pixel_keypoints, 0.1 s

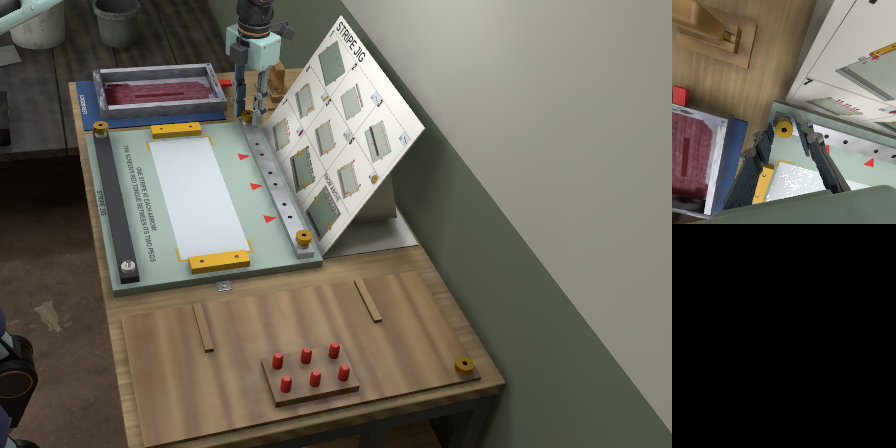R -184 -237 1654, -13 77 63, 78 47 -41, 39. Base. Camera 943, 12 -77 -63

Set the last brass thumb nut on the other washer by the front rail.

R416248497
